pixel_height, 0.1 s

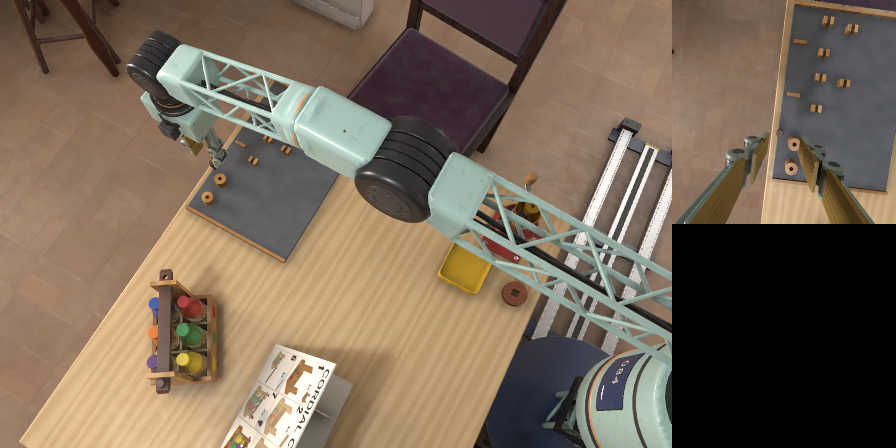R -300 1154 583, 1 100 2, 86 0 -50, 52. Base. Camera 1276, 0 94 33, 100 0 0

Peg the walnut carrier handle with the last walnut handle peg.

R207147109498500502500 B500500500
